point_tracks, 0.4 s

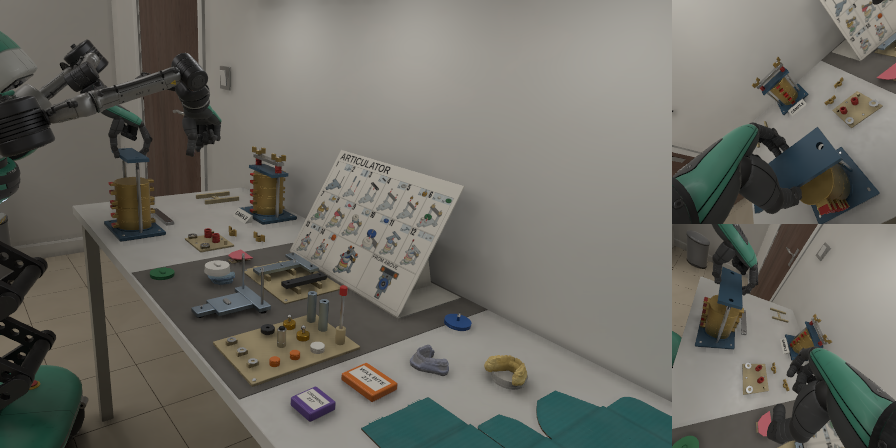R -329 -160 1242, -7 95 32, -2 -32 95, 26, tips 17 18 107, 16 76 107, 6 44 74, -10 40 66, -22 39 59. L -557 -194 1435, -9 93 34, -81 13 -57, 50, tips 15 -13 124, 24 -78 125, 6 -78 125, -10 -43 56, -22 -41 51. Base. Camera 513, 6 -95 -31
0: (194.0, 102.5, 1.204)
1: (192.3, 156.6, 1.220)
2: (197.0, 152.7, 1.264)
3: (0.017, 0.018, 0.107)
4: (0.016, 0.076, 0.107)
5: (0.006, 0.044, 0.074)
6: (-0.010, 0.040, 0.066)
7: (-0.022, 0.039, 0.059)
10: (127.3, 106.7, 1.394)
11: (115.7, 152.2, 1.415)
12: (142.6, 150.7, 1.455)
13: (0.015, -0.013, 0.124)
14: (0.024, -0.078, 0.125)
15: (0.006, -0.078, 0.125)
16: (-0.010, -0.043, 0.056)
17: (-0.022, -0.041, 0.051)
base: (0.000, 0.000, 0.000)

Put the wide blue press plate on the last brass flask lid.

0: (193.8, 102.4, 1.204)
1: (192.2, 156.5, 1.219)
2: (196.9, 152.6, 1.264)
3: (0.017, 0.019, 0.107)
7: (-0.021, 0.039, 0.059)
10: (127.1, 109.9, 1.397)
11: (118.7, 155.3, 1.422)
12: (139.9, 153.9, 1.453)
13: (0.016, -0.038, 0.119)
14: (0.023, -0.066, 0.123)
15: (0.006, -0.067, 0.122)
